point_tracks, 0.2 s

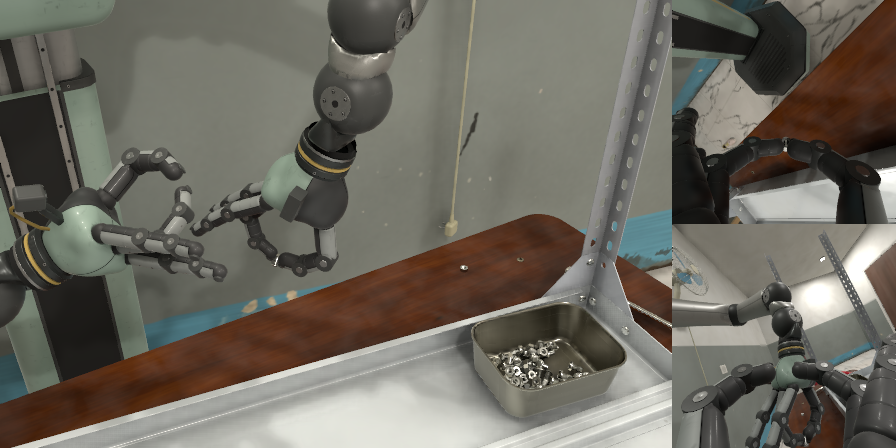R -147 -44 674, 87 -48 -5, 38 74 -56, 15, tips 0 -17 129, 23 101 131, 0 15 130, -23 101 131. L -71 42 801, -38 72 59, 86 51 -7, 2, tips 0 12 129, 23 -91 138, 0 -8 130, -23 -91 138. Camera 1313, 0 -84 -54
0: (79.7, 237.2, 0.680)
1: (180.3, 165.7, 0.684)
2: (189.4, 190.7, 0.664)
3: (0.000, -0.017, 0.129)
4: (0.023, 0.101, 0.131)
5: (0.000, 0.015, 0.130)
6: (-0.023, 0.101, 0.131)
10: (310.2, 181.8, 0.731)
11: (281.8, 264.3, 0.801)
12: (265.5, 254.6, 0.802)
13: (0.000, 0.012, 0.129)
14: (0.023, -0.091, 0.138)
15: (0.000, -0.008, 0.130)
16: (-0.023, -0.091, 0.138)

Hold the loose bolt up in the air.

0: (80.0, 237.1, 0.680)
1: (180.5, 165.5, 0.684)
2: (189.7, 190.8, 0.664)
4: (0.023, 0.104, 0.129)
5: (0.000, 0.016, 0.131)
6: (-0.023, 0.104, 0.129)
10: (325.1, 175.3, 0.726)
11: (283.9, 255.2, 0.793)
12: (268.9, 246.1, 0.792)
13: (0.000, 0.011, 0.128)
15: (0.000, -0.004, 0.129)
